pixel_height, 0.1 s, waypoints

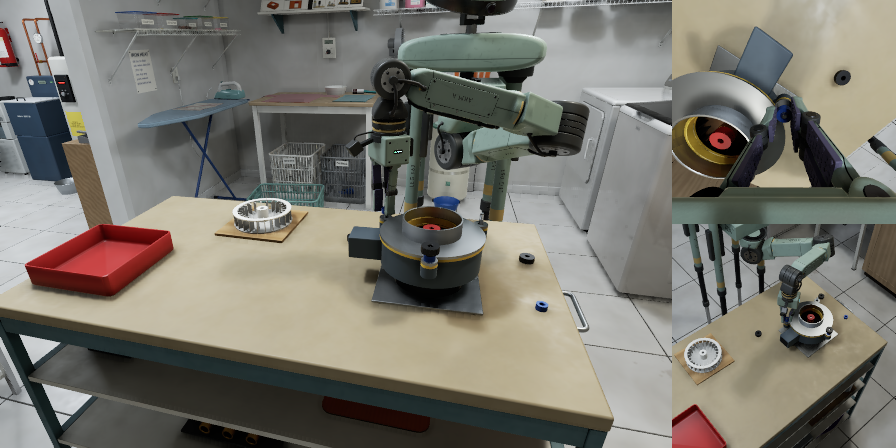R 96 315 769, 0 100 0, -32 0 95, 17. Base. Camera 456, -1 42 91, 100 3 0

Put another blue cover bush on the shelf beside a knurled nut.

R386193163500500500491 B501501500
